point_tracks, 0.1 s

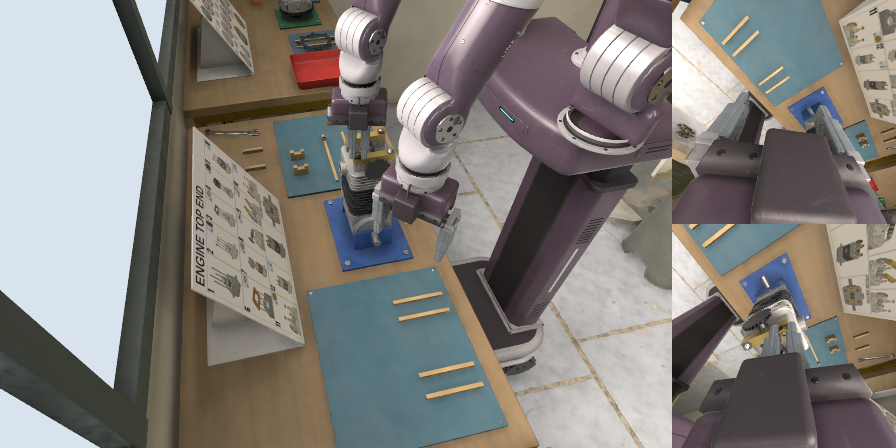R 43 -143 813, 2 66 75, -100 -4 6, 12. L 115 19 654, 2 66 75, -83 -41 38, 94. Base. Camera 787, -2 -66 -75
0: (358.7, 93.8, 0.723)
1: (365.5, 149.4, 0.812)
2: (348.9, 149.0, 0.814)
10: (419.3, 178.1, 0.564)
11: (377.3, 220.5, 0.676)
12: (443.1, 251.2, 0.632)
base: (0.000, 0.000, 0.000)

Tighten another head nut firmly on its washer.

0: (358.6, 93.8, 0.723)
1: (363.5, 151.3, 0.808)
2: (350.9, 147.0, 0.817)
10: (419.2, 177.8, 0.564)
11: (377.2, 220.2, 0.676)
12: (443.0, 250.9, 0.632)
